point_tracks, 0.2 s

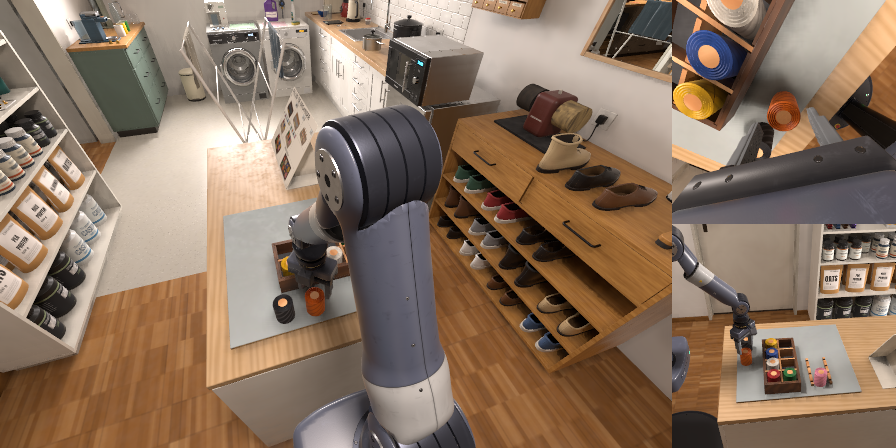R -55 168 744, 0 71 71, 92 28 -28, 66. Base. Camera 749, 0 -71 -70
0: (310.9, 258.9, 0.660)
1: (299.1, 282.1, 0.756)
2: (328.9, 293.3, 0.732)
base: (0.000, 0.000, 0.000)

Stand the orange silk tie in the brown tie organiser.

0: (310.8, 259.4, 0.660)
1: (299.0, 282.5, 0.757)
2: (328.8, 293.8, 0.733)
